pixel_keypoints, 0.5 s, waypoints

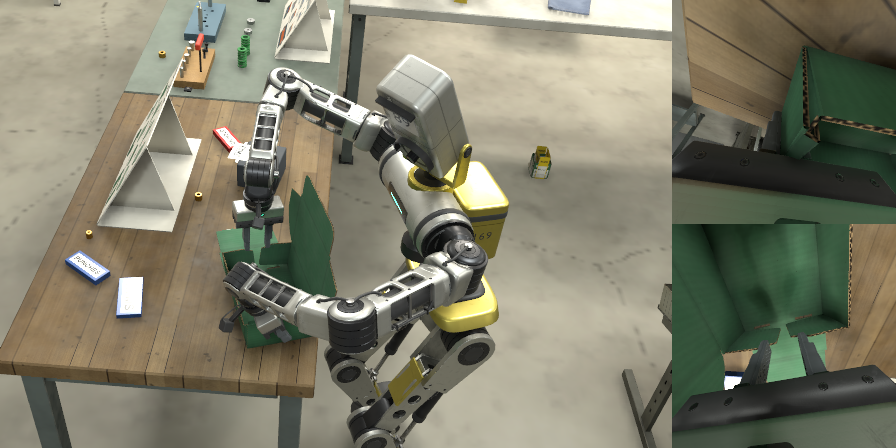R -188 46 1871, -9 76 64, -95 13 -28, 39. L -114 243 1740, 37 61 70, -29 -64 71, 9. Base. Camera 2199, 7 -76 -65

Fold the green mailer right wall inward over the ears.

R422472502434527502408533501 L424618500447656499449667502 B500500500
